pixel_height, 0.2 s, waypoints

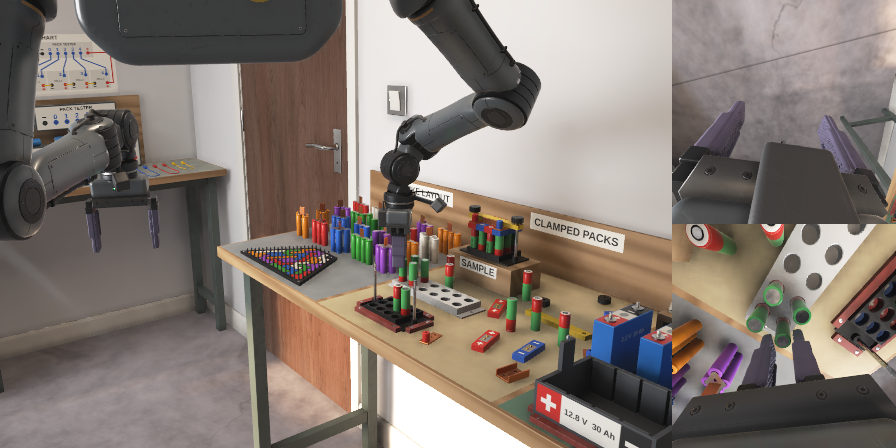R 133 456 1331, 0 100 0, -18 0 -98, 24. L -394 339 1114, 0 100 0, 98 0 18, 94. Base. Camera 523, -1 27 96, 100 2 0

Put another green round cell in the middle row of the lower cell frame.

R398258067500500500485 L126241185 B500500500
